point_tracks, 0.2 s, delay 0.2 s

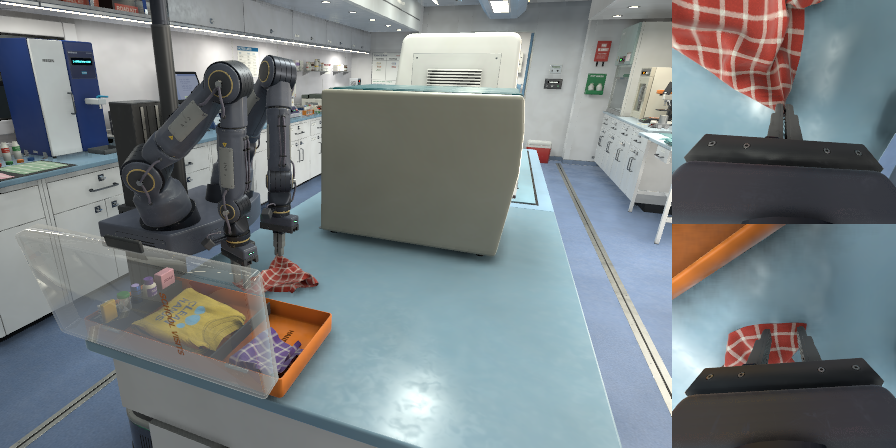R -266 161 1190, 0 92 39, -73 -26 63, 37. L -178 86 1318, -4 96 28, -93 -14 35, 2. Base. Camera 579, 2 -94 -34
0: (237.2, 241.6, 1.144)
1: (247.1, 283.5, 1.172)
2: (235.4, 276.5, 1.208)
10: (278.4, 213.6, 1.285)
11: (275.2, 249.9, 1.322)
12: (281.3, 251.1, 1.315)
base: (0.000, 0.000, 0.000)

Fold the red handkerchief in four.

0: (237.1, 242.1, 1.145)
1: (246.8, 283.7, 1.174)
2: (235.6, 277.1, 1.208)
10: (278.4, 213.6, 1.285)
11: (275.5, 250.0, 1.322)
12: (281.1, 251.0, 1.315)
